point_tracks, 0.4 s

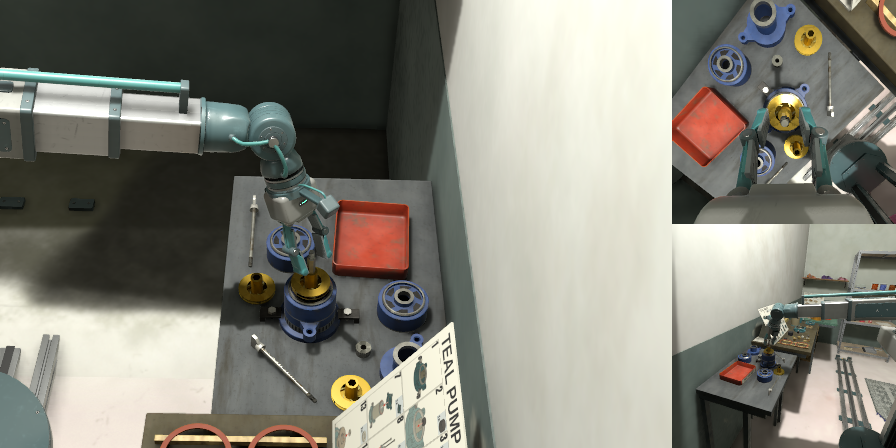R -39 53 1494, 25 84 49, -71 50 -50, 39. Base. Camera 1252, 4 -68 -73
0: (289.7, 192.1, 1.435)
1: (323.5, 246.6, 1.509)
2: (296.9, 265.9, 1.479)
base: (0.000, 0.000, 0.000)

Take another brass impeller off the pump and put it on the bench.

0: (289.1, 195.0, 1.439)
1: (322.8, 249.2, 1.513)
2: (296.2, 268.5, 1.483)
